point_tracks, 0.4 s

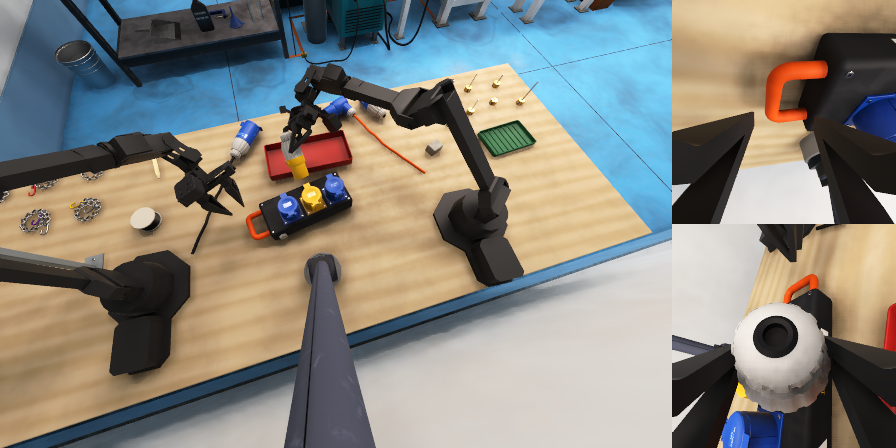R -125 -204 615, -35 93 7, -44 -23 87, 49. L -273 -42 606, 47 63 61, 83 -56 -6, 39. Camera 642, 0 -36 -93
0: (304.1, 106.4, 0.607)
1: (292.8, 148.2, 0.586)
2: (286.2, 149.6, 0.645)
10: (196.2, 173.3, 0.532)
11: (242.8, 201.3, 0.604)
12: (225.3, 213.6, 0.608)

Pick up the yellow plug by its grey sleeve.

0: (304.8, 108.8, 0.607)
1: (293.2, 150.9, 0.591)
2: (287.5, 151.8, 0.642)
10: (196.2, 173.5, 0.532)
11: (242.8, 201.4, 0.604)
12: (225.3, 213.8, 0.608)
